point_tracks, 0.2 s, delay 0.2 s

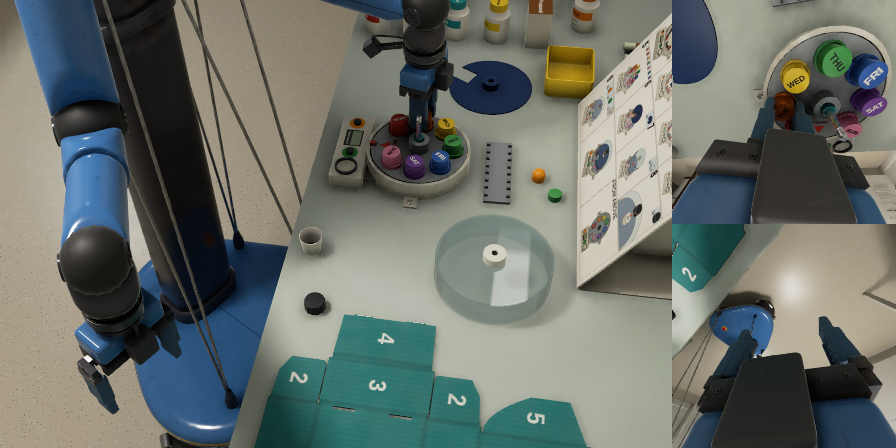R -247 187 1150, 5 66 75, -66 59 -47, 94. L 150 -187 1571, 6 66 75, -44 69 -58, 27. Base. Camera 1113, -5 -66 -75
0: (116.6, 315.7, 1.060)
1: (172.2, 342.6, 1.177)
2: (103.3, 402.8, 1.123)
10: (423.4, 58.5, 1.482)
11: (416.9, 122.9, 1.558)
12: (427.5, 105.8, 1.585)
base: (0.000, 0.000, 0.000)

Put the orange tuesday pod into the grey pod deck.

0: (116.7, 315.9, 1.060)
1: (172.3, 342.7, 1.177)
2: (103.4, 402.9, 1.123)
10: (423.4, 58.6, 1.482)
11: (415.1, 125.9, 1.553)
12: (429.2, 103.2, 1.590)
